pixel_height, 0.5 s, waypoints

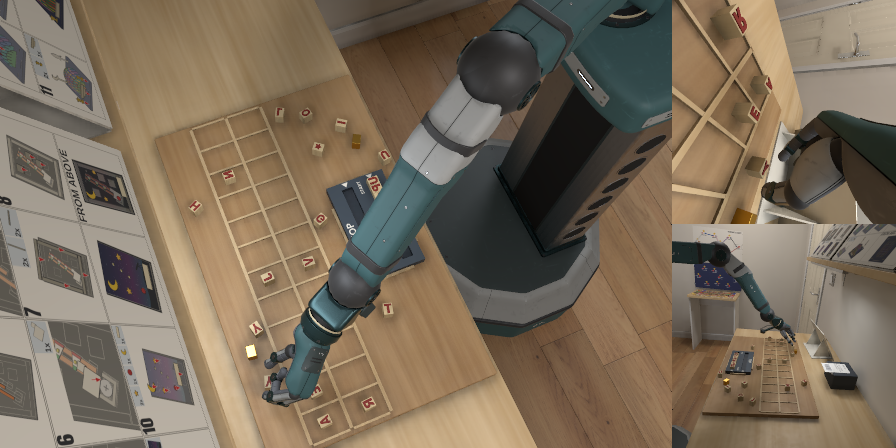R -78 1146 217, -65 76 2, -4 0 -100, 20, tips 15 22 125, 15 71 126, 6 44 74. Base. Camera 1206, 2 92 39, 100 -2 0

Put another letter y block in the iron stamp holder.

R270381041500498504489t500507500i500492500m500500499 B500500500
